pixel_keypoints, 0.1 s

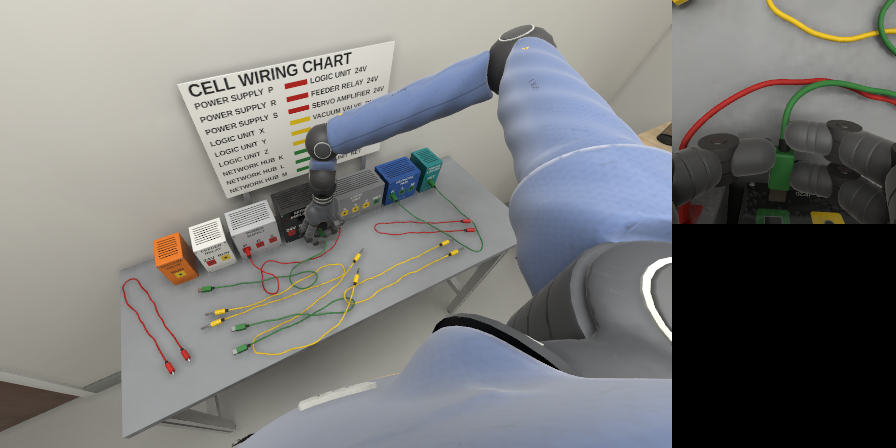R -46 44 961, -4 65 76, -87 35 -35, 6, tips 0 -17 159, 15 10 160, -15 14 160. Base. Head -26 52. Camera 828, 0 -62 -79

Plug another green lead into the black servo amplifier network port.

R486481502487515500483518503t500514492i500488493m500487493 B500500500 E500500
